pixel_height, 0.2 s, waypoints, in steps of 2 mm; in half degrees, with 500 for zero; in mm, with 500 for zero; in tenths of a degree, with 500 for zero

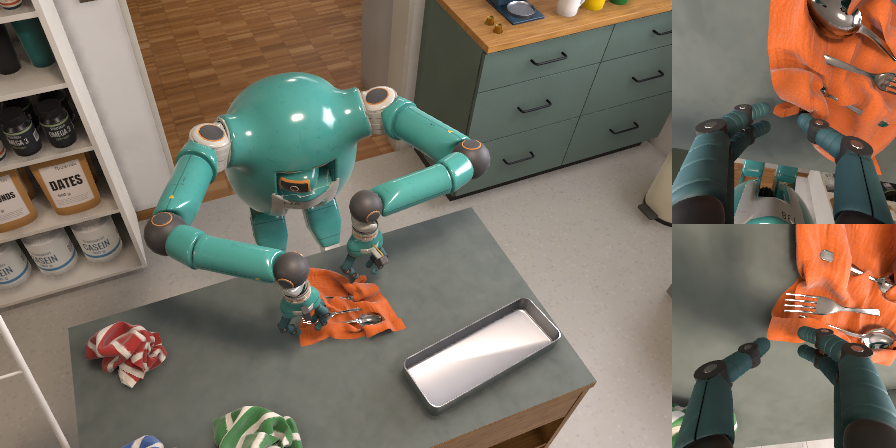R -77 1187 720, 8 100 5, 90 -10 43, 30, tips 0 -24 145, 12 23 147, -12 23 146. L 59 1184 876, 1 100 1, -86 1 -50, 30, tips 0 24 145, 12 -23 147, -12 -23 147. Base. Camera 2101, -1 76 66, 100 1 0

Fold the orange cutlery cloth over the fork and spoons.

R305326456501513499499t500500501i500499500m500500500 L362270458500512500500t500500500i500500500m500500500 B500500500
